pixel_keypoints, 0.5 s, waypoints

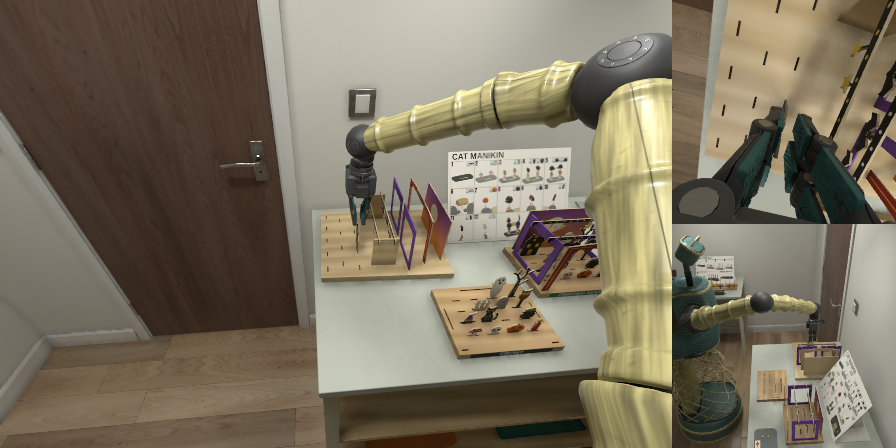R 68 -24 895, 0 79 61, 100 -3 3, 13. Base. Camera 673, 0 -79 -61

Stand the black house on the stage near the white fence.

R522456535515505532526504532 B500500500
